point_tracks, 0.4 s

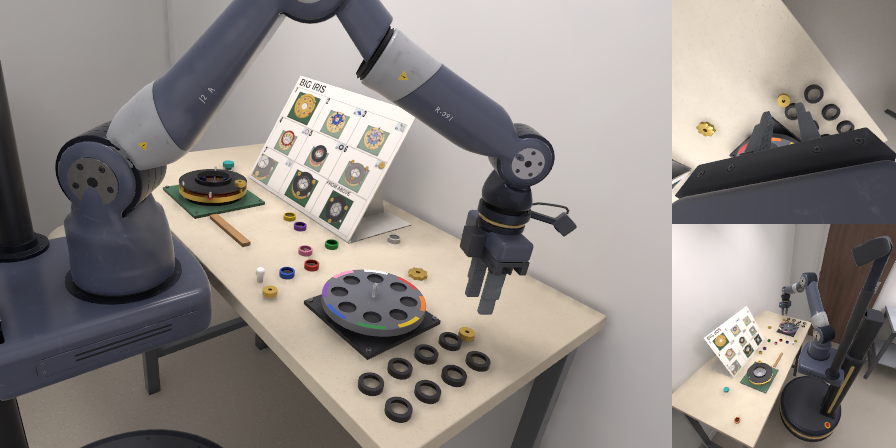R 215 110 725, -10 90 43, 17 44 -88, 35. Base. Camera 468, 9 -90 -43
0: (498.7, 224.8, 0.673)
1: (471.1, 286.2, 0.749)
2: (486.8, 307.3, 0.701)
base: (0.000, 0.000, 0.000)

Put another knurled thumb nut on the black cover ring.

0: (495.4, 239.4, 0.681)
1: (468.4, 298.6, 0.757)
2: (483.7, 320.3, 0.709)
